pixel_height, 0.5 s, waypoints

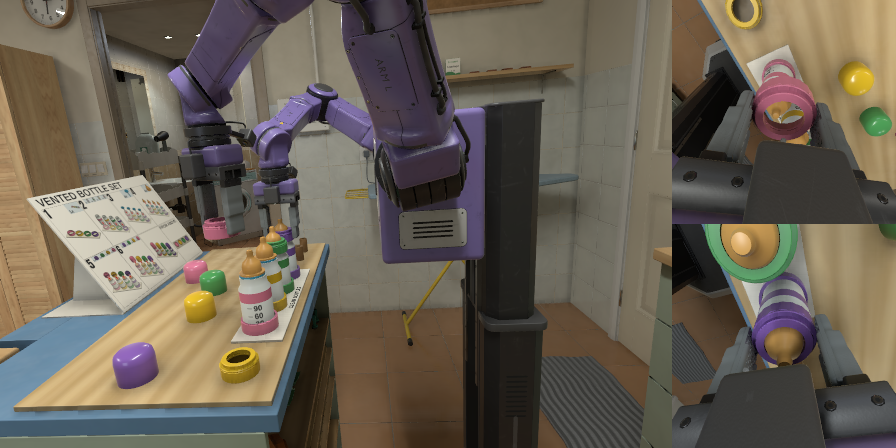R -147 219 880, 0 100 0, -99 0 14, 58. L -194 127 603, 0 100 0, -78 0 62, 56. Base. Camera 344, -2 23 97, 100 8 0

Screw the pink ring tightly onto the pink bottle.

R281233122499476501509 L221223216500500500490 B500500500
